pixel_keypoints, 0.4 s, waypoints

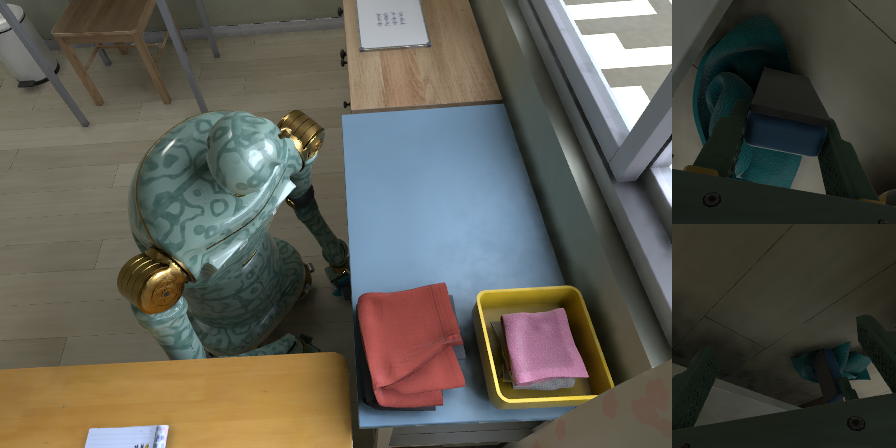R -81 414 1533, 30 23 93, -85 -37 37, 105. L 37 229 1763, 19 64 75, -89 44 -15, 49. Base. Camera 1695, -6 -55 -83

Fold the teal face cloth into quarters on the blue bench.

L503560500502590502515581500 B500500500
